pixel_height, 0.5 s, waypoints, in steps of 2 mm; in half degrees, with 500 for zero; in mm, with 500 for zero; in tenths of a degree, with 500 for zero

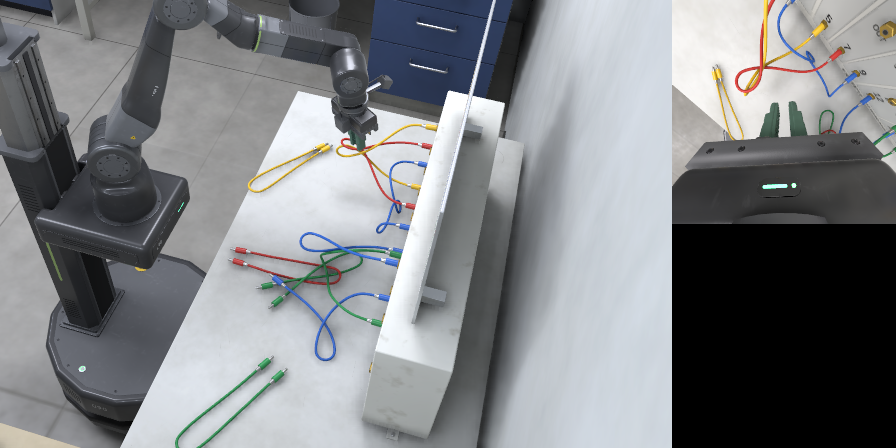R 123 1161 1241, 16 98 12, 61 0 -79, 13. Base. Camera 2190, 5 76 65, 100 -6 0

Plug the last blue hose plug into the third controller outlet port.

R315180498496427503495
